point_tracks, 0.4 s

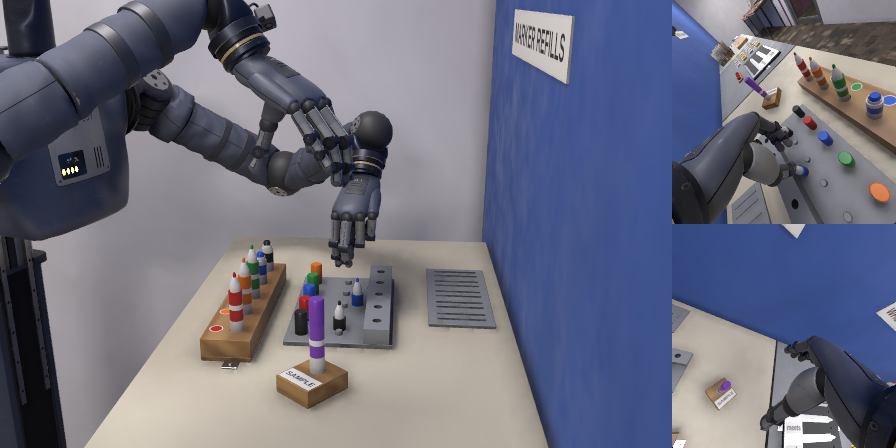R -43 -66 840, 1 95 31, 92 12 -38, 96, tips 15 -12 123, 21 106 124, 4 106 125, -13 107 122, -28 104 102. L 18 54 1201, 0 96 30, 28 -28 92, 21, tips 15 -29 125, 24 -65 126, 6 -65 125, -10 -40 66, -22 -39 59. Base. Camera 517, -1 -95 -31
0: (296.2, 64.3, 0.804)
1: (255.6, 163.5, 0.862)
2: (343.7, 171.9, 0.819)
3: (0.015, -0.012, 0.123)
4: (0.021, 0.106, 0.124)
5: (0.004, 0.106, 0.125)
6: (-0.013, 0.107, 0.122)
7: (-0.028, 0.104, 0.102)
10: (346.0, 185.9, 1.166)
11: (348.9, 250.7, 1.220)
12: (342.3, 258.6, 1.182)
13: (0.015, -0.029, 0.125)
14: (0.024, -0.065, 0.126)
15: (0.006, -0.065, 0.125)
16: (-0.010, -0.040, 0.066)
17: (-0.022, -0.039, 0.059)
base: (0.000, 0.000, 0.000)

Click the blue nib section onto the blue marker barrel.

0: (296.2, 64.4, 0.804)
1: (255.5, 163.6, 0.862)
2: (343.5, 172.0, 0.818)
10: (356.5, 195.8, 1.173)
11: (359.6, 259.6, 1.228)
12: (352.3, 267.9, 1.191)
16: (-0.010, -0.040, 0.065)
17: (-0.021, -0.039, 0.059)
